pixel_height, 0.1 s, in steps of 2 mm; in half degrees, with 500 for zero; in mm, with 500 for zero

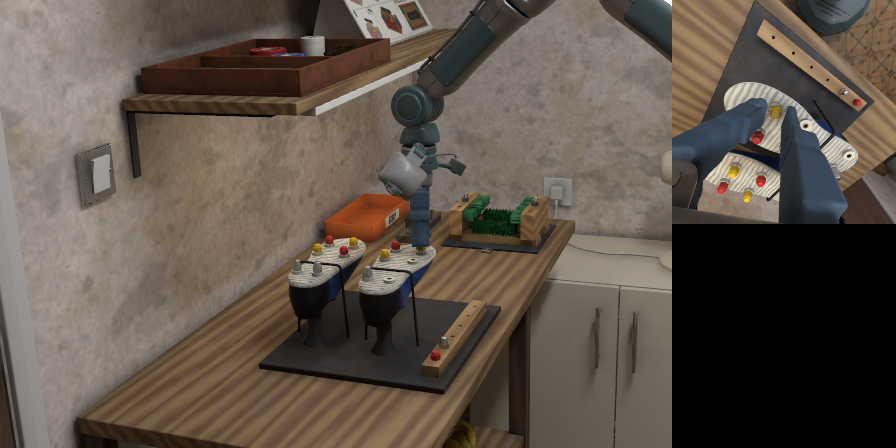R 128 556 1729, -1 100 -5, -10 -5 -99, 23. Camera 1557, -1 29 96, 100 5 0

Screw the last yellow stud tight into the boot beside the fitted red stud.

R422239500499442499500
